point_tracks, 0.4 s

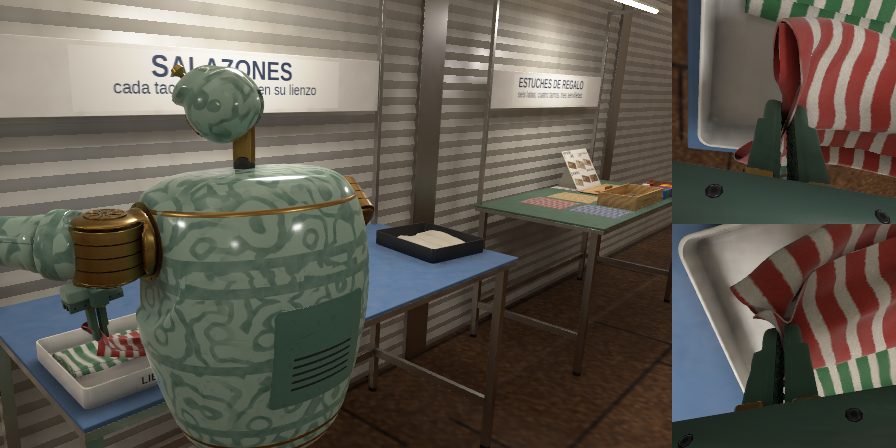R -361 204 1333, -9 98 16, -72 5 -69, 4. L -505 234 1199, 5 95 31, 71 -25 65, 7. Base. Camera 643, 2 -97 -24
0: (186.2, 259.7, 1.314)
1: (188.2, 307.9, 1.341)
2: (179.2, 309.4, 1.325)
10: (88.9, 280.7, 1.162)
11: (105.4, 329.8, 1.208)
12: (93.1, 334.4, 1.190)
base: (0.000, 0.000, 0.000)

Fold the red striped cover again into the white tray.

0: (185.6, 270.5, 1.319)
1: (187.0, 318.2, 1.346)
2: (178.9, 319.7, 1.332)
10: (88.3, 293.0, 1.167)
11: (104.2, 341.6, 1.212)
12: (93.1, 346.1, 1.196)
